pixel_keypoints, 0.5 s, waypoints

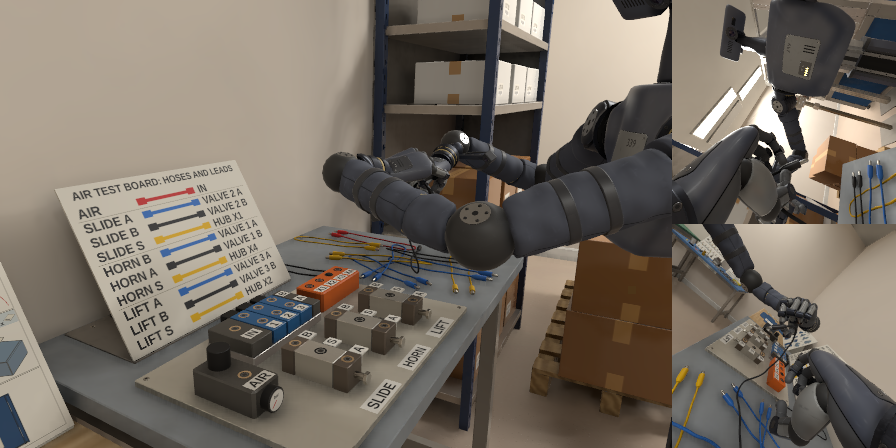R 205 -41 1145, -31 94 -10, -47 -24 -85, 15, tips 17 26 106, 17 68 108, 6 43 74, -10 40 66, -21 39 59. L 196 -68 1018, 49 37 79, -80 55 24, 1, tips 18 -35 107, 20 -56 109, 6 -45 62, -10 -43 56, -22 -42 51. Base. Camera 1251, 0 -97 -25

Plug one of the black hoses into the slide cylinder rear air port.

R595402497591476521580476522t500500500i500500500m500500500r500500500l500500500 L572409500590453499597446501t503489494i501509494m500500500r499500500l500500500 B500500500
